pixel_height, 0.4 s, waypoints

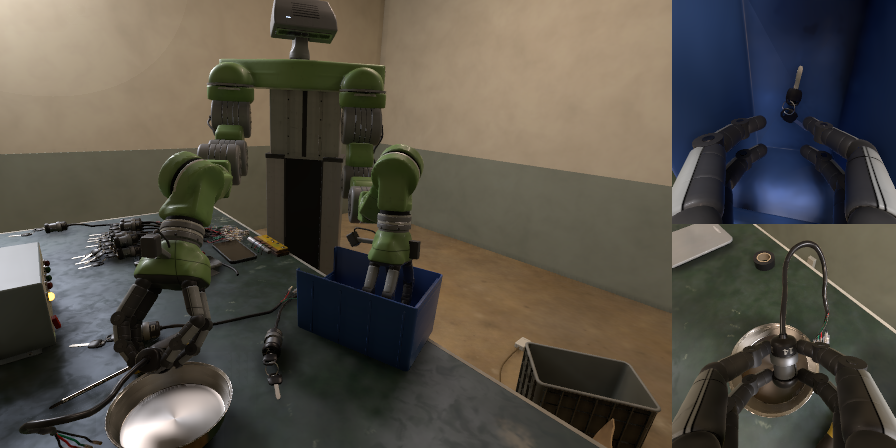R -213 313 383, 1 76 -65, -100 -1 -2, 23, tips 18 -19 146, 18 20 146, -18 22 145, -18 -21 146. L 113 350 579, 0 98 -17, 52 15 84, 40, tips 18 28 147, 18 -28 147, -18 -27 147, -18 28 146. Camera 416, 1 31 95, 100 -5 0

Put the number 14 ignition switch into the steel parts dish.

R173386053502494500485t500512496i500483493m500484494r500515495 L392267149483500499501t500500500i500499500m500500500r500500500
